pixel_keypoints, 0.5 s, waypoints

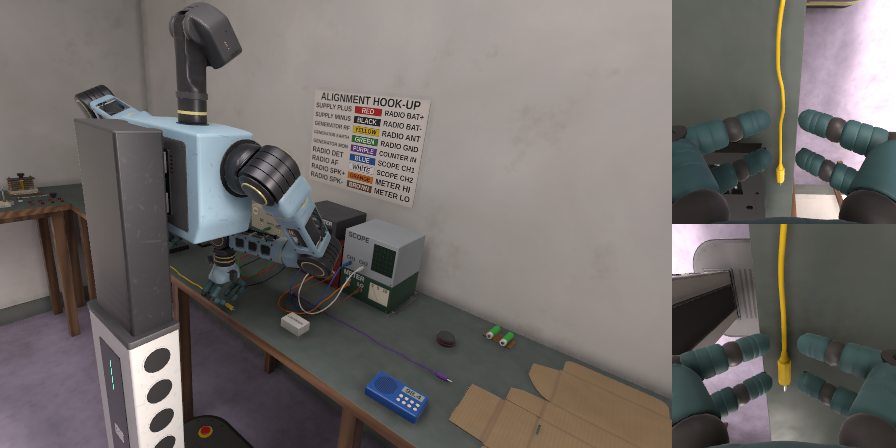R -338 239 1098, -10 94 32, 63 -19 75, 19, tips 19 -17 109, 19 17 109, -19 18 109, -19 -18 109. L -621 96 1294, -10 94 33, -63 20 -75, 19, tips 19 18 109, 19 -17 109, -19 -18 109, -19 17 109. Base. Camera 1403, 10 -94 -32

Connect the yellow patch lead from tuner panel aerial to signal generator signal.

R389572507381630504395621510t500500500i500500500m500500500r500500500 L325491500322540503330537497t500500500i500500500m500499500r500500500 B500500500
